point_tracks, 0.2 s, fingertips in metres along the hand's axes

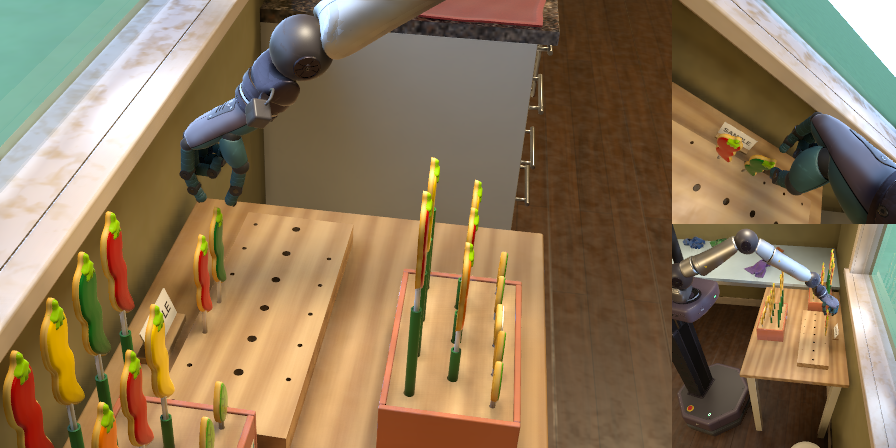R -156 -39 1224, -1 83 56, -98 -11 15, 13, tips 15 27 125, 16 67 126, 6 44 74, -9 40 66, -22 39 59. Base. Camera 863, 2 -83 -56
0: (208.7, 110.0, 1.157)
1: (226.9, 194.6, 1.222)
2: (202.2, 191.8, 1.227)
3 thumb: (0.015, 0.027, 0.125)
4 index: (0.016, 0.067, 0.126)
5 middle: (0.006, 0.044, 0.074)
6 ring: (-0.009, 0.040, 0.066)
7 little: (-0.022, 0.039, 0.059)
base: (0.000, 0.000, 0.000)

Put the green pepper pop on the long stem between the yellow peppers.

0: (209.0, 112.5, 1.159)
1: (226.4, 196.9, 1.223)
2: (202.0, 194.0, 1.228)
4 index: (0.015, 0.067, 0.125)
5 middle: (0.006, 0.043, 0.074)
7 little: (-0.021, 0.039, 0.059)
